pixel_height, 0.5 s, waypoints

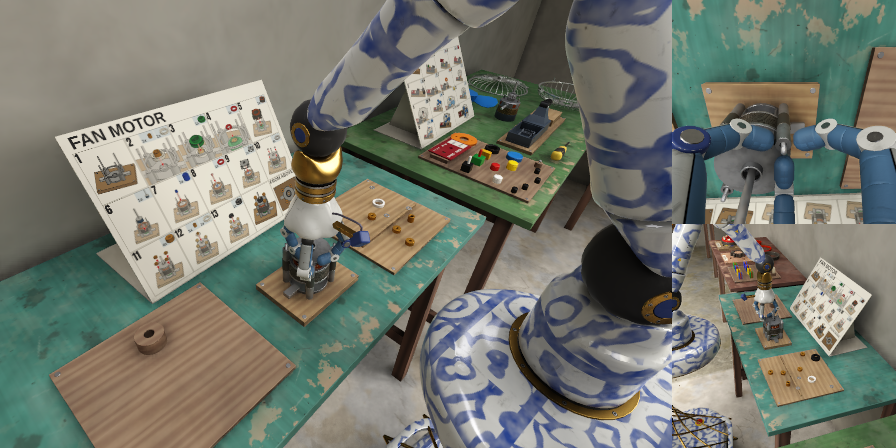R -8 454 459, 0 100 0, -94 0 -34, 20, tips 0 -18 132, 16 9 132, -16 9 132. Base. Camera 542, 5 62 79, 100 -8 0

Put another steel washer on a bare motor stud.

R314239138500500500504t500498500i502501500m498501500 B499500500
